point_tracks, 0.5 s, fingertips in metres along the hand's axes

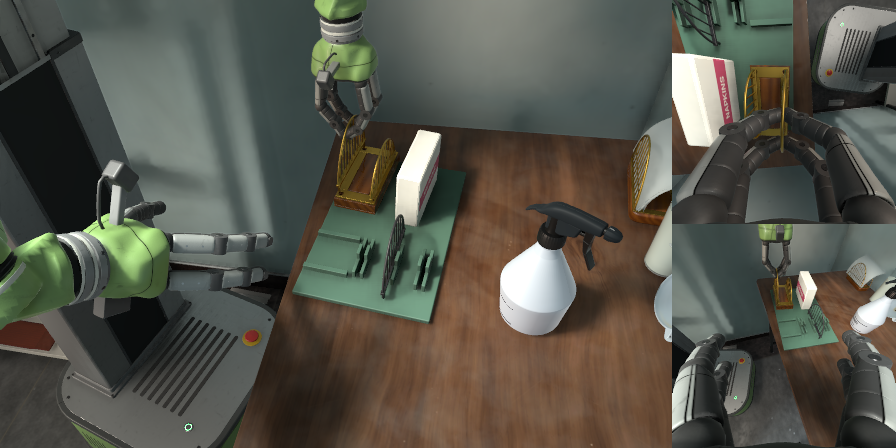R -144 17 640, 48 -12 87, 86 24 -44, 126, tips 18 -74 147, 18 74 147, -18 74 147, -18 -74 147. L 22 -157 926, 8 72 69, -93 -19 31, 0, tips 19 3 146, 18 -6 146, -18 -6 146, -18 3 146. Camera 674, -6 -70 -71
0: (113.8, 258.0, 0.536)
1: (153.6, 223.0, 0.673)
2: (256.6, 256.6, 0.608)
3 thumb: (0.018, -0.074, 0.147)
4 index: (0.018, 0.074, 0.147)
5 middle: (-0.018, 0.074, 0.147)
6 ring: (-0.018, -0.074, 0.147)
10: (343.1, 52.9, 0.844)
11: (342.8, 122.1, 0.929)
12: (354.7, 123.9, 0.923)
13 thumb: (0.019, 0.003, 0.146)
14 index: (0.018, -0.006, 0.146)
15 middle: (-0.018, -0.006, 0.146)
16 ring: (-0.018, 0.003, 0.146)

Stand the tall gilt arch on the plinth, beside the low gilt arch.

0: (114.4, 258.7, 0.536)
1: (154.2, 223.6, 0.673)
2: (257.2, 257.2, 0.608)
10: (344.4, 66.0, 0.858)
11: (344.0, 132.9, 0.944)
12: (355.8, 134.7, 0.937)
13 thumb: (0.018, -0.008, 0.140)
14 index: (0.018, 0.014, 0.135)
15 middle: (-0.018, 0.010, 0.138)
16 ring: (-0.018, -0.015, 0.137)
